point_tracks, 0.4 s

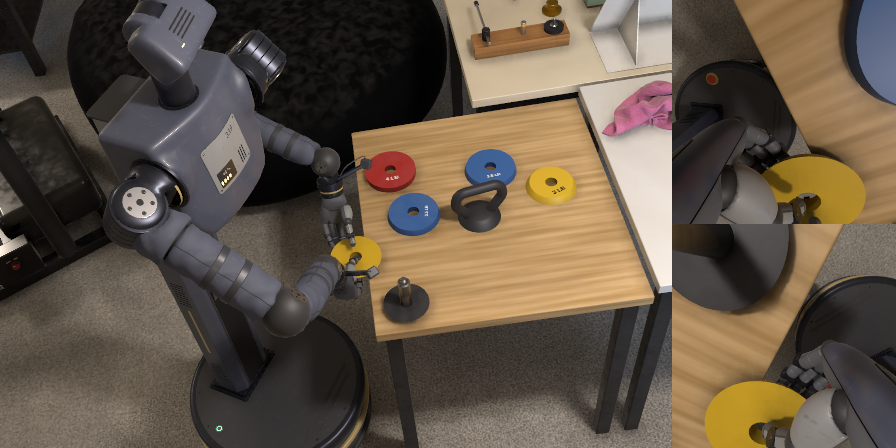R 50 117 2046, 23 -42 88, 13 91 40, 33, tips 15 22 124, 21 70 125, 4 71 125, -12 72 122, -27 74 109. L 39 50 2088, 30 93 -23, 7 -26 -96, 35, tips 15 -22 125, 21 -72 126, 4 -72 126, -13 -74 122, -28 -74 109. Base. Camera 1640, -14 -64 -76
0: (344.2, 293.7, 1.941)
1: (353.7, 260.2, 2.035)
2: (356.3, 279.1, 2.057)
3: (0.015, 0.022, 0.124)
4: (0.021, 0.070, 0.125)
5: (0.004, 0.071, 0.125)
6: (-0.012, 0.072, 0.122)
7: (-0.027, 0.074, 0.109)
10: (336.4, 199.4, 2.115)
11: (351.4, 240.2, 2.062)
12: (349.6, 245.2, 2.114)
13: (0.015, -0.022, 0.125)
14: (0.021, -0.072, 0.126)
15: (0.004, -0.072, 0.126)
16: (-0.013, -0.074, 0.122)
17: (-0.028, -0.074, 0.109)
base: (0.000, 0.000, 0.000)

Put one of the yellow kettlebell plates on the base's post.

0: (348.8, 288.0, 1.920)
1: (357.2, 255.2, 2.017)
2: (360.2, 274.6, 2.037)
4: (0.021, 0.071, 0.125)
6: (-0.012, 0.073, 0.122)
7: (-0.027, 0.075, 0.109)
10: (332.6, 198.1, 2.109)
11: (348.6, 238.5, 2.057)
12: (348.8, 242.9, 2.106)
14: (0.021, -0.070, 0.125)
15: (0.005, -0.068, 0.124)
16: (-0.012, -0.065, 0.120)
